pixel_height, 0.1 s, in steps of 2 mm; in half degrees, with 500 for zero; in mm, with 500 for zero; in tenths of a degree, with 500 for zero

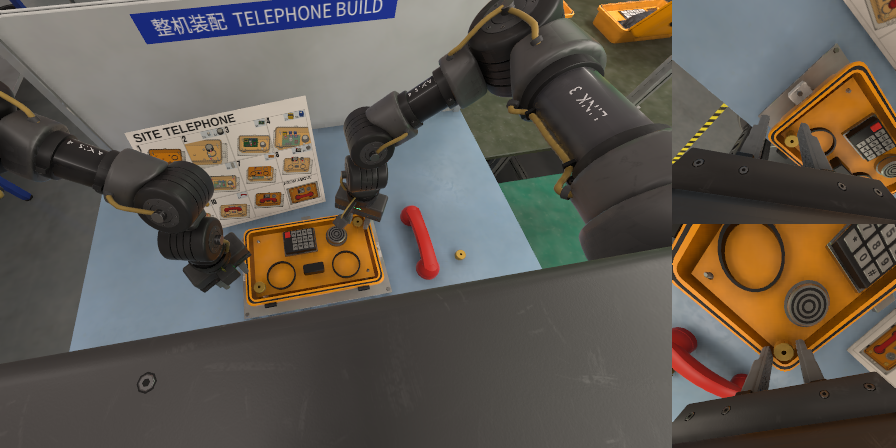R 56 664 339, 0 100 0, -94 0 35, 34. L -226 627 184, 0 100 0, 72 0 70, 40. Base. Camera 1559, 0 90 45, 100 0 0

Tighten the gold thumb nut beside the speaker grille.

R357220448500484500500 L233275466 B500500500
